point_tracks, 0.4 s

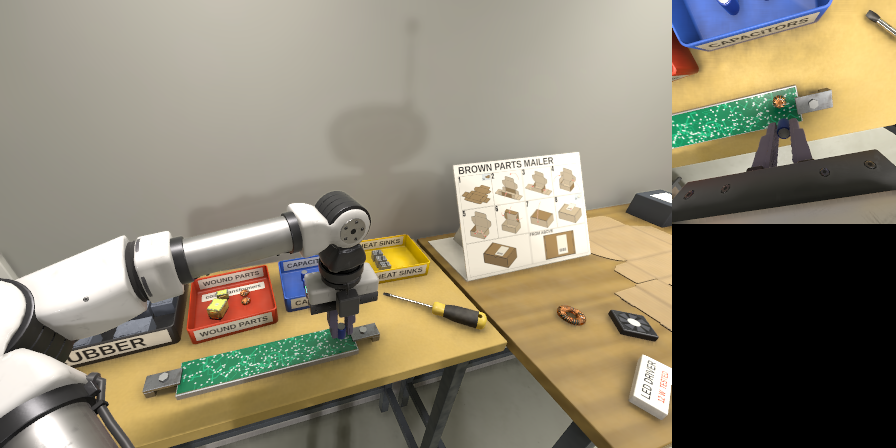R 9 185 524, 1 86 51, 96 -15 23, 17. Base. Camera 1338, 0 -86 -51
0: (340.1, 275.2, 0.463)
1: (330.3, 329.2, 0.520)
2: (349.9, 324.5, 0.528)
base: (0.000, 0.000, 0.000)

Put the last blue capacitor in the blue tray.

0: (333.3, 236.1, 0.494)
1: (328.8, 290.3, 0.553)
2: (339.0, 288.2, 0.557)
